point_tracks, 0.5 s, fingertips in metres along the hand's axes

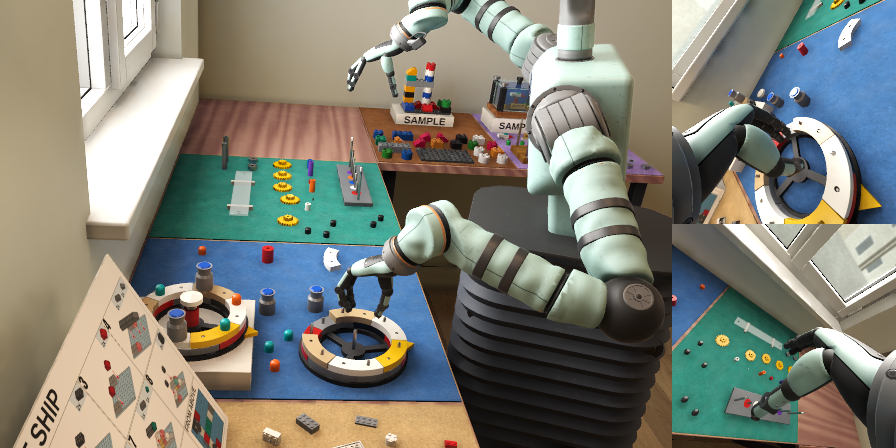R 81 -295 1498, -8 90 43, -96 -18 21, 81, tips 13 -10 103, 18 89 104, 3 90 105. L 47 138 1129, -9 90 43, 91 24 -33, 35, tips 12 -15 104, 18 -63 105, 3 -63 105. Base. Camera 1428, 8 -90 -43
0: (377.6, 33.1, 1.447)
1: (394.4, 92.0, 1.488)
2: (349.8, 85.5, 1.509)
3 thumb: (0.013, -0.010, 0.103)
4 index: (0.018, 0.089, 0.104)
5 middle: (0.003, 0.090, 0.105)
10: (371.7, 241.8, 1.078)
11: (379.2, 311.0, 1.120)
12: (348.3, 301.6, 1.138)
13 thumb: (0.012, -0.015, 0.104)
14 index: (0.018, -0.063, 0.105)
15 middle: (0.003, -0.063, 0.105)
base: (0.000, 0.000, 0.000)

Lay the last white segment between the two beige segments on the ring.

0: (377.6, 33.1, 1.447)
1: (394.3, 92.0, 1.488)
2: (349.8, 85.5, 1.509)
10: (332.8, 210.5, 1.174)
11: (341.9, 273.9, 1.221)
12: (312.1, 268.2, 1.230)
13 thumb: (0.013, -0.015, 0.104)
